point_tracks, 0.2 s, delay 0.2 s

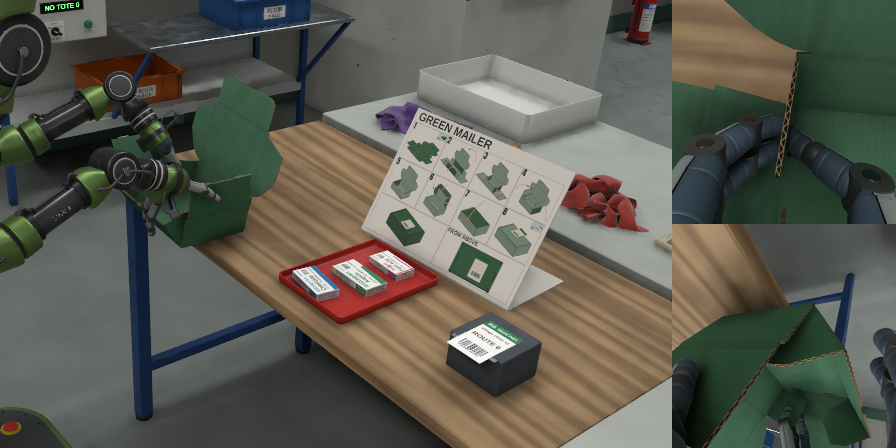R -317 -24 1886, 13 48 87, -91 39 -8, 126, tips 0 -75 145, 12 74 147, -12 73 146. L -376 -122 2152, 29 66 70, 61 44 -67, 0, tips 0 7 144, 12 -6 146, -12 -7 146. Base. Camera 1748, 7 -88 -46
0: (164.9, 181.2, 1.782)
1: (214.3, 197.3, 1.892)
2: (148.6, 225.2, 1.880)
3: (0.000, -0.075, 0.145)
4: (0.012, 0.074, 0.147)
5: (-0.012, 0.073, 0.146)
10: (153.2, 134.1, 2.068)
11: (177.3, 172.7, 2.145)
12: (173.1, 169.3, 2.158)
13: (0.000, 0.007, 0.144)
14: (0.012, -0.006, 0.146)
15: (-0.012, -0.007, 0.146)
base: (0.000, 0.000, 0.000)

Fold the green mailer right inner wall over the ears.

0: (147.1, 173.4, 1.831)
1: (205.2, 188.2, 1.923)
2: (144.6, 219.3, 1.935)
3: (0.000, -0.074, 0.145)
4: (0.012, 0.073, 0.146)
5: (-0.012, 0.074, 0.146)
10: (142.4, 147.8, 2.070)
11: (172.8, 181.8, 2.148)
12: (168.7, 178.7, 2.161)
13: (0.000, -0.020, 0.126)
14: (0.012, 0.022, 0.130)
15: (-0.012, 0.015, 0.133)
